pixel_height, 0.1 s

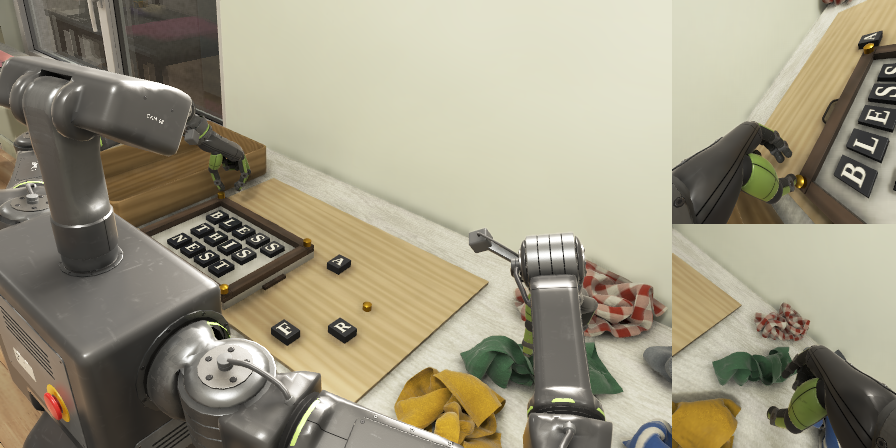R 330 566 629, 0 100 0, 67 0 74, 29, tips 15 16 124, 15 77 126, 6 43 74, -10 40 66, -22 39 59. L -226 652 1224, 0 100 0, -95 0 -32, 23, tips 14 -28 124, 23 -66 125, 6 -66 125, -10 -40 66, -22 -39 59. Base. Camera 724, 3 52 85, 100 -5 0

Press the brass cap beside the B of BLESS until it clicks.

R538336158500500500501t500500500i500499500m500500500r500500500l500500500 L229190055500500501501t501502501i500500500m500500500l500500499 B500500500
